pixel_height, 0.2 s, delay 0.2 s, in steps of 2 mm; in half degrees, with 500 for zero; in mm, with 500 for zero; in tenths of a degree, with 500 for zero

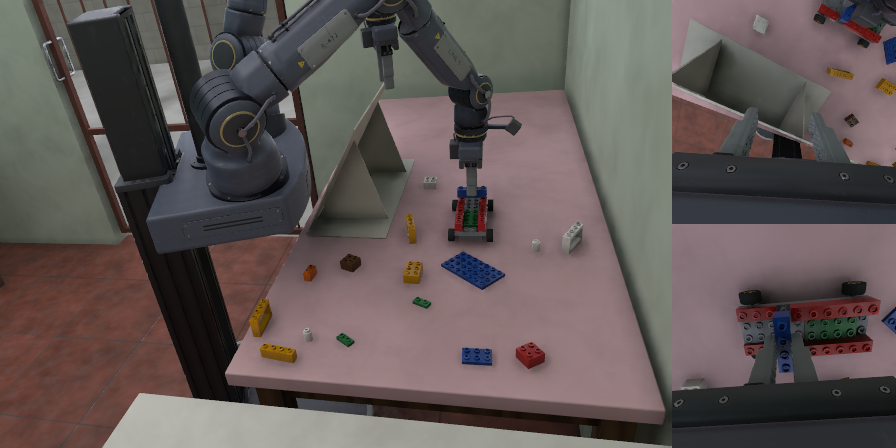R 224 596 1115, 0 100 0, -24 0 -97, 15. L 63 361 1227, 0 100 0, 10 0 -100, 53. Base. Camera 1417, -7 50 86, 99 14 0

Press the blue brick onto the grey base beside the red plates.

R472189408500500500485 L386078528 B500500500
